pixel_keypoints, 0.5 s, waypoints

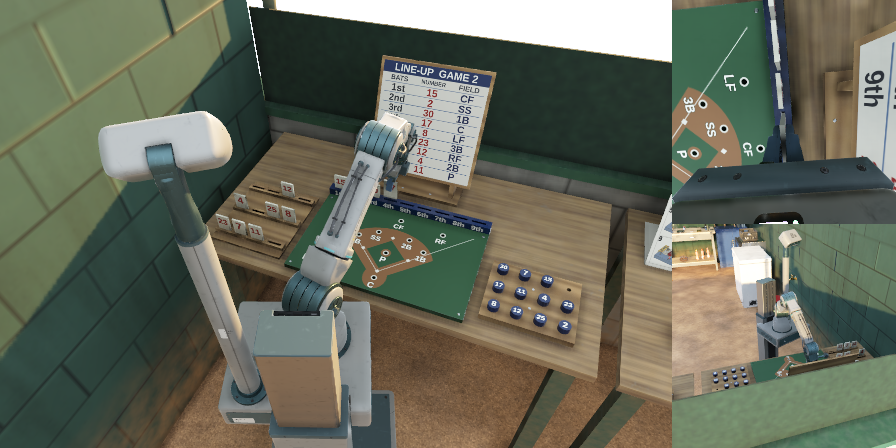R 179 -125 1631, -7 66 75, 40 -67 63, 5. Base. Camera 1990, -5 -70 -71

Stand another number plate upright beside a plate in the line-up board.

R559404503551448505553444501 B500500500
